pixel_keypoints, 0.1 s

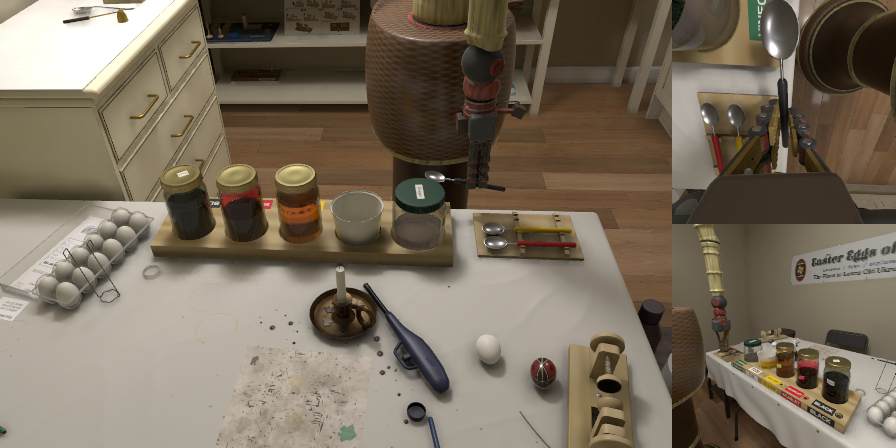R 320 -104 1278, 11 78 62, 2 -62 78, 11. Camera 837, -6 -78 -63

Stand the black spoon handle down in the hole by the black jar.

R622356511613429512611422506
